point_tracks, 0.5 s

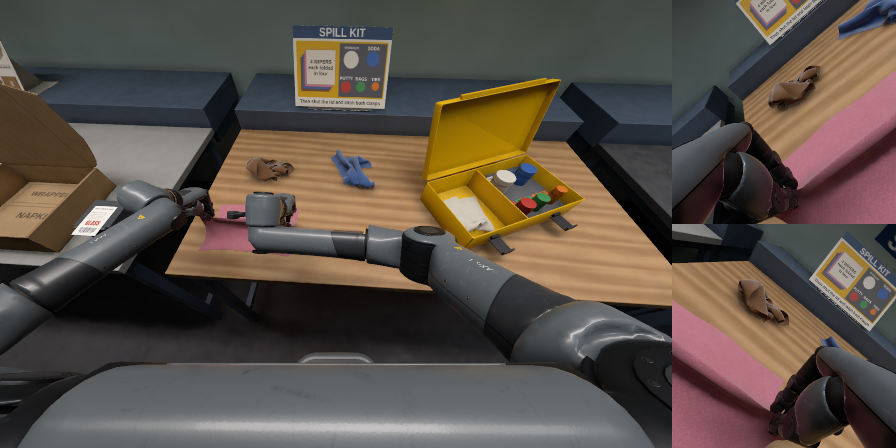R -166 -15 716, 0 55 83, 10 -83 55, 0, tips 17 33 125, 24 49 125, 6 48 125, -14 43 56. L -413 -33 729, 0 55 83, -9 83 -55, 0, tips 16 -36 124, 24 -50 125, 6 -48 125, -14 -43 56. Base. Head 0 55. Camera 660, 0 -57 -82
0: (274.5, 193.5, 0.616)
1: (282.4, 220.9, 0.710)
2: (283.8, 215.8, 0.721)
3: (0.017, 0.033, 0.125)
4: (0.024, 0.049, 0.125)
5: (0.006, 0.048, 0.125)
6: (-0.014, 0.043, 0.056)
10: (188.0, 187.6, 0.629)
11: (206.8, 215.3, 0.723)
12: (209.3, 210.4, 0.734)
13: (0.016, -0.036, 0.124)
14: (0.024, -0.050, 0.125)
15: (0.006, -0.048, 0.125)
16: (-0.014, -0.043, 0.056)
base: (0.000, 0.000, 0.000)
head: (0.001, 0.961)

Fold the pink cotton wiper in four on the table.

0: (273.2, 189.0, 0.602)
1: (281.5, 217.6, 0.697)
2: (282.9, 212.5, 0.708)
3: (0.018, 0.055, 0.118)
4: (0.023, 0.039, 0.120)
5: (0.006, 0.040, 0.120)
6: (-0.013, 0.042, 0.057)
10: (184.4, 183.1, 0.614)
11: (204.0, 212.0, 0.709)
12: (206.6, 207.1, 0.720)
13: (0.019, -0.058, 0.117)
14: (0.023, -0.039, 0.121)
15: (0.006, -0.039, 0.120)
16: (-0.013, -0.043, 0.056)
